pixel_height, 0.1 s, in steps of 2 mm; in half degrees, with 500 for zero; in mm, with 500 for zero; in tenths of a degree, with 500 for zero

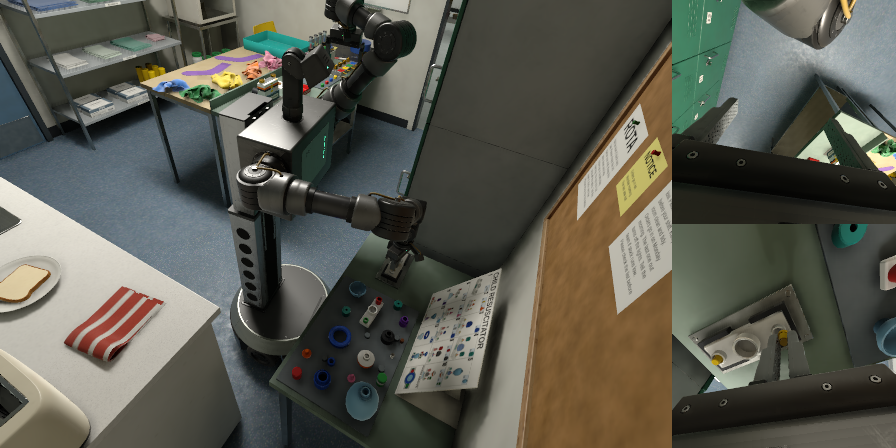R 314 987 812, -1 100 0, -65 0 -76, 11. L 68 446 1336, 0 99 16, -97 -4 24, 110. Base. Camera 1807, 6 69 72, 100 -9 0

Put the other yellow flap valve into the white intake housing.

R393264406500500500498 L342062681 B500500500
